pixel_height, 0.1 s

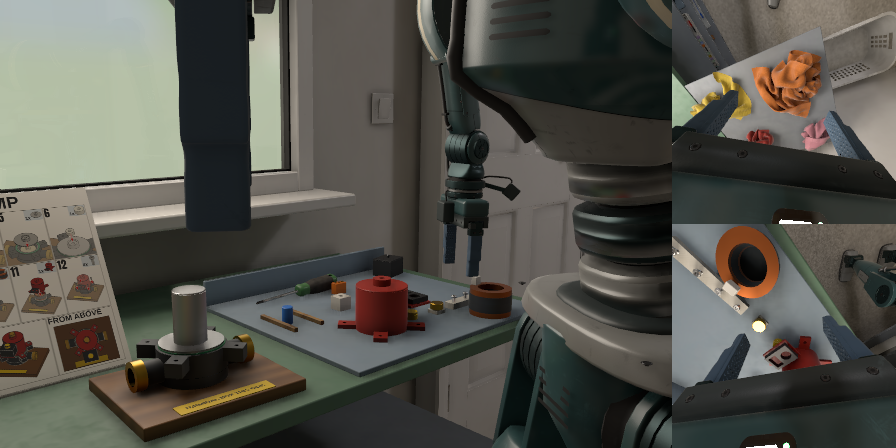R 225 276 1172, -3 100 -1, 22 0 -97, 94. L -46 28 277, 0 100 0, 12 0 -99, 110. Base. Camera 393, 0 17 99, 100 0 0

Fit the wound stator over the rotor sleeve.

R480264107500504498500 L224175365500500500500 B500500500
